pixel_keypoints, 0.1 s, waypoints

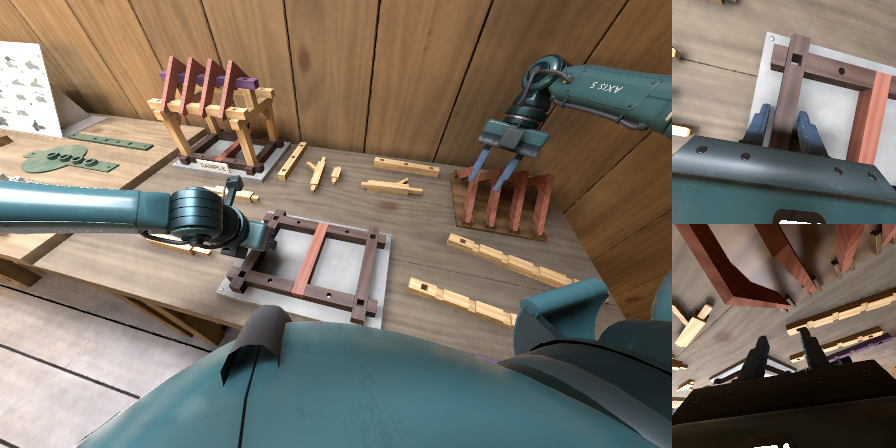R 347 -100 521, -26 85 47, 77 47 -43, 44. L -166 42 509, 12 26 96, 97 18 -17, 38. Base. Head -15 48. Camera 442, 0 -67 -74

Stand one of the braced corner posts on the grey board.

R680354500 L379498388 B501500500 E503495
